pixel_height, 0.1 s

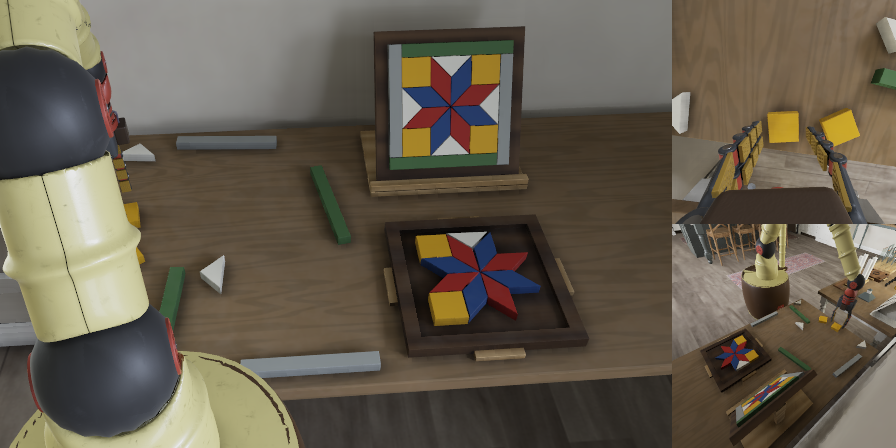R -405 810 906, 0 100 -1, 27 0 -96, 70. Base. Camera 870, 0 70 72, 100 0 0

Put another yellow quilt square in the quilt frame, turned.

R120204041 B500500500
